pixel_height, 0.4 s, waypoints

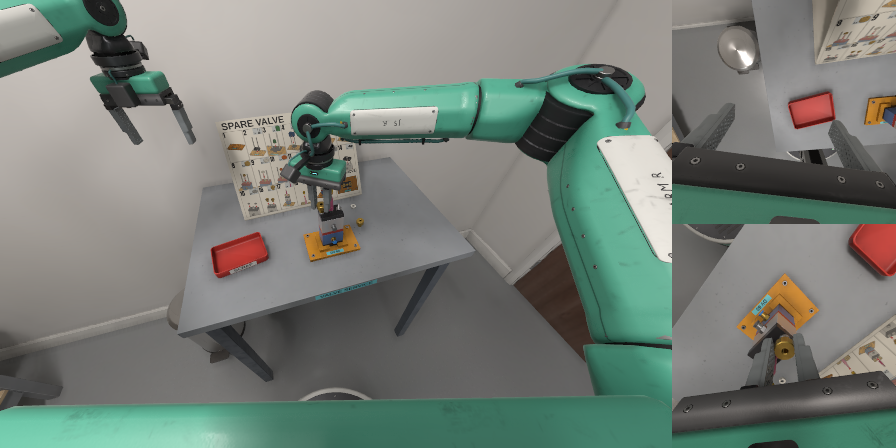R -37 364 415, 0 100 1, -95 0 31, 22. L -384 227 483, 0 100 0, 100 0 2, 110. Camera 528, 0 72 69, 100 0 0

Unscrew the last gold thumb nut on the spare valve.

R320204163500499500494 L162137302500500500500
